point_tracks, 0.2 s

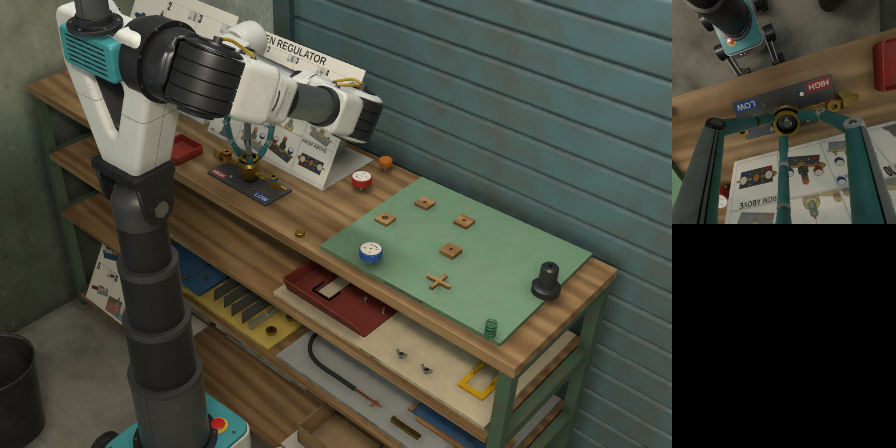R -203 -163 1999, -2 81 58, -2 -58 81, 38, tips 0 -23 199, 26 15 199, -21 11 199. Base. Camera 1971, 1 -81 -59
0: (247.6, 110.0, 1.929)
1: (249.1, 161.1, 1.976)
2: (250.6, 148.5, 2.023)
3: (0.000, -0.023, 0.199)
4: (0.026, 0.015, 0.199)
5: (-0.021, 0.011, 0.199)
base: (0.000, 0.000, 0.000)

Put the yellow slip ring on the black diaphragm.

0: (247.6, 110.0, 1.929)
1: (249.1, 161.3, 1.975)
2: (250.6, 148.2, 2.024)
4: (0.027, 0.015, 0.199)
5: (-0.022, 0.012, 0.199)
